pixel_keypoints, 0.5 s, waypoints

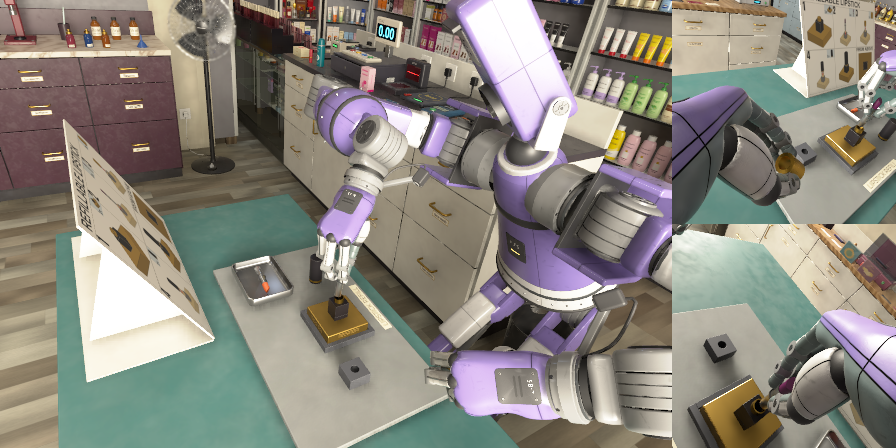R 11 79 712, -11 87 47, -51 36 -78, 6, tips 15 35 125, 24 56 125, 6 56 125, -10 41 61. L 147 177 547, -16 23 96, 99 -2 17, 12, tips 15 -33 124, 23 -62 125, 6 -58 124, -10 -43 56. Base. Camera 566, 8 -85 -52

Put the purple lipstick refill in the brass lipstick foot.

R510479507508571502501580507t500502499i500498499m500498500r500500501 L665720500622706498608707502t503481493i498512496m500508496r500501500 B500500500
